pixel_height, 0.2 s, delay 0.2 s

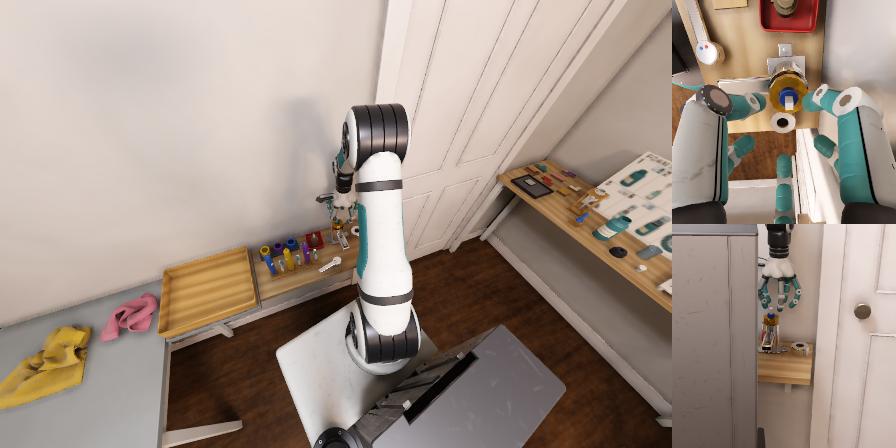R 29 731 645, 0 100 0, 60 0 80, 68, tips 0 -42 147, 40 -13 147, 25 34 146, -25 34 147, -40 -13 146. Camera 900, 0 78 63, 100 0 0

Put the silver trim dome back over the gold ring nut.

R353213159500425500499t500500500i500500500m500500500r500500501l500500500
